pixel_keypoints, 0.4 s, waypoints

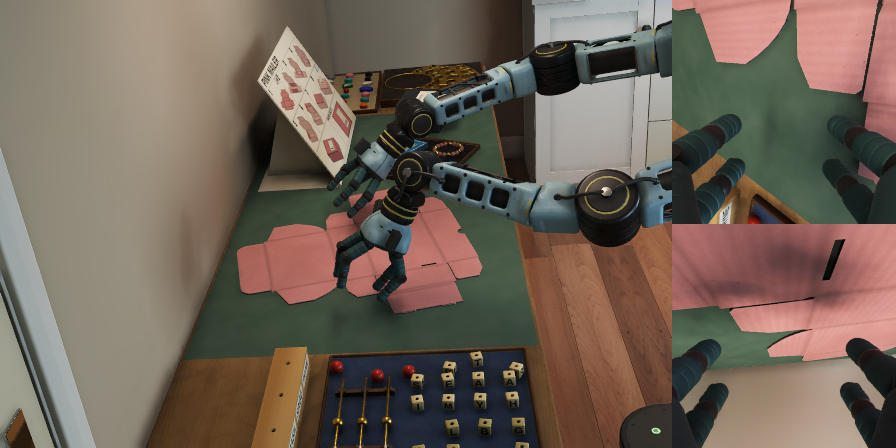R 13 -53 1794, -66 73 17, 14 34 -93, 87, tips 19 -52 131, 19 51 131, -19 52 131, -19 -51 131. L 43 100 1494, -42 84 34, 90 32 31, 59, tips 19 38 131, 19 -38 131, -19 -38 131, -19 38 131. Base. Camera 1640, -11 -88 -46

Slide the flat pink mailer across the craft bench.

R549408503508460505515486502t500500500i500500500m500500500r500500500 L559513507551609507508589507t500500500i500500500m500500500r500500500 B500500500
